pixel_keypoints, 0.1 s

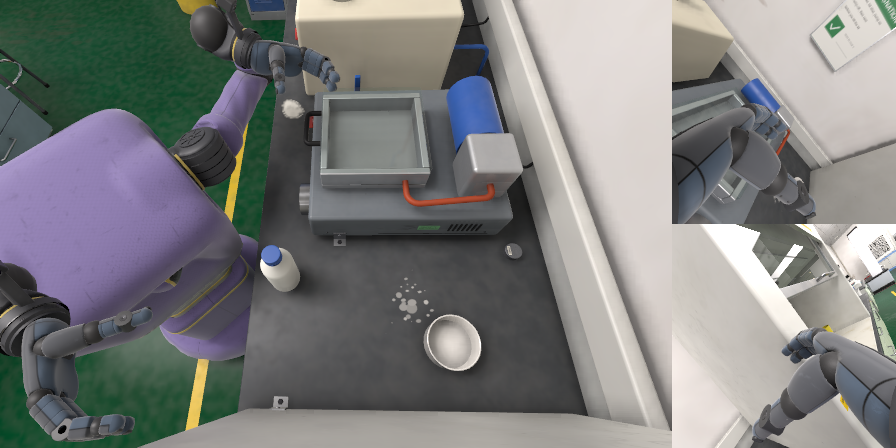R -211 143 323, 99 -4 12, 10 82 -56, 83, tips 17 -11 104, 26 92 107, 7 92 107. L -50 -240 546, 49 82 -30, -83 32 -46, 83, tips 17 11 104, 26 -92 107, 7 -92 107. Camera 754, -3 -42 -90

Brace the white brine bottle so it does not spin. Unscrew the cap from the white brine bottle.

R161727501 L440222499
